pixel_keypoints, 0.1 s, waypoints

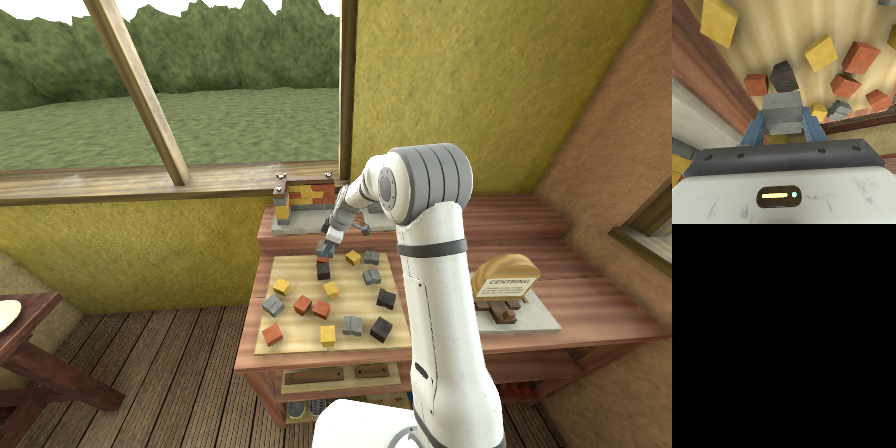R -33 84 819, -34 69 64, -16 63 -76, 48. Base. Head 8 39. Camera 753, 0 -77 -63

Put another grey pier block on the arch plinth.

R533489447518518450516536457 B500500500 E502500
